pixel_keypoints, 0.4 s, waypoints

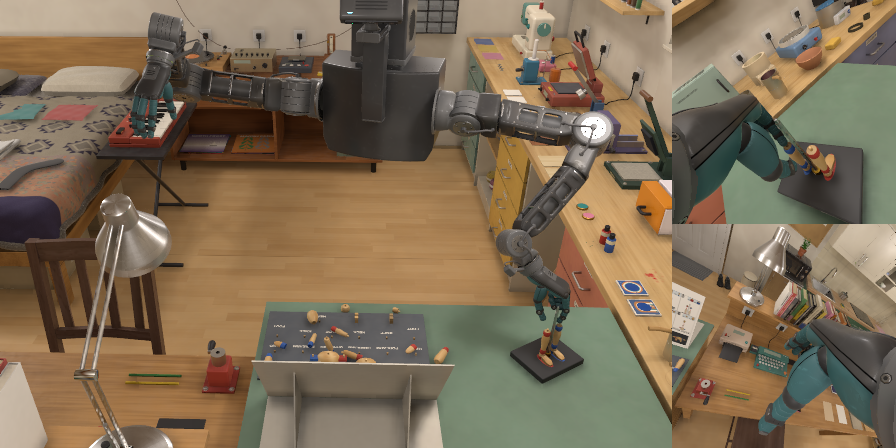R -419 -240 1500, 0 85 52, -29 50 -82, 96, tips 15 -12 123, 21 106 124, 4 106 125, -13 107 122. L 558 242 1620, 8 91 41, -92 -9 38, 14, tips 15 -27 124, 15 -67 125, 6 -44 74, -10 -40 66. Base. Camera 1186, 0 -85 -52

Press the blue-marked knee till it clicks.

R318277500t500500500 L716579501707638500718641502t500500500i500500500m500500499r500500500 B500500500
